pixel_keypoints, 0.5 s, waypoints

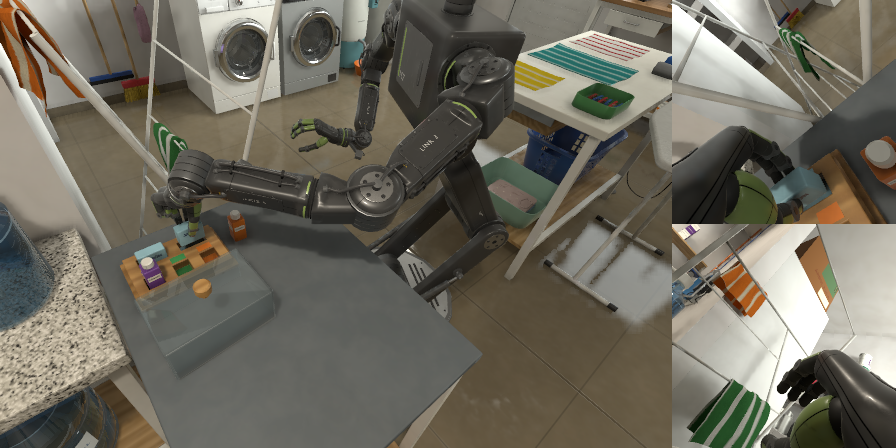R -126 -275 1242, -92 38 13, -35 -61 -71, 45, tips 15 17 125, 21 77 125, 4 77 125, -12 77 122, -28 79 110. L -317 4 790, -15 76 63, 64 56 -52, 18, tips 16 -29 124, 24 -62 126, 6 -62 125, -10 -43 56, -22 -42 51. Base. Camera 1495, 6 -72 -70

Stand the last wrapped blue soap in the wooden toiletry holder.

R494355500465386497459367503t500500500i500500500m500502499r500500500l500500500 L344433504354508508349499499t503477492i498512496m500510496r500500500l500500500 B500500500
